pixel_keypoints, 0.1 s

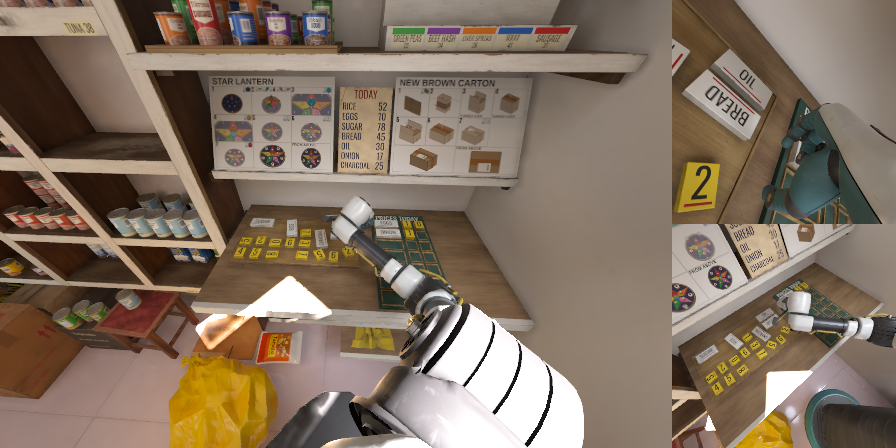R 99 39 863, 22 74 63, 8 -66 75, 31, tips 15 15 124, 15 79 125, 6 43 74, -10 40 66, -21 39 59. Base. Head -45 40. Camera 660, 0 -76 -65

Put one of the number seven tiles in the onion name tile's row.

R501482491510526483511510494t500500500i500500500m500500500r500500500l500500500 B500500500
